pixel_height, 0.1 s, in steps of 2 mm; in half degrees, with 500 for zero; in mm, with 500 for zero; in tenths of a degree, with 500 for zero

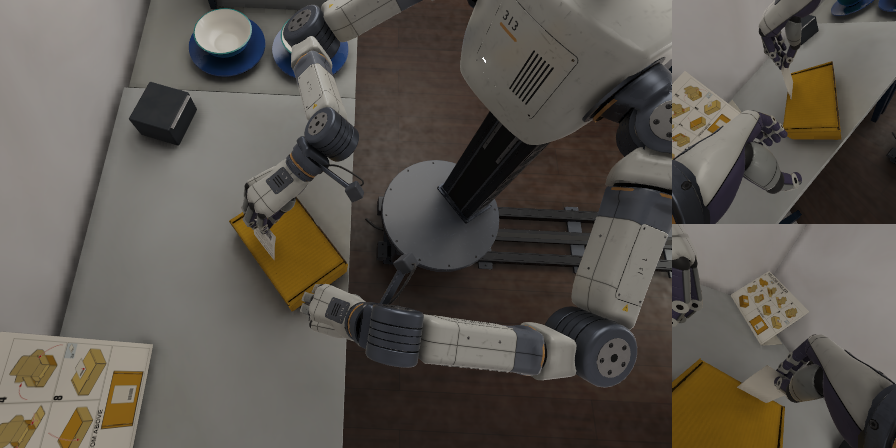R -126 743 252, -30 93 -22, -74 -38 -56, 0, tips 15 41 123, 21 51 126, 4 52 125, -12 48 121, -27 49 109. L 19 757 102, 12 99 5, 92 -9 -39, 59, tips 15 -10 125, 21 -84 125, 4 -84 126, -13 -85 122, -27 -84 111. Base. Camera 1728, 1 95 33, 100 -1 0

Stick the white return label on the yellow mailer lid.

R264225491t501510496i499492497m500497499r500500500l500500500 L338304485500501500501t500500500i500500500m500500500r500500500l499497498 B500500500
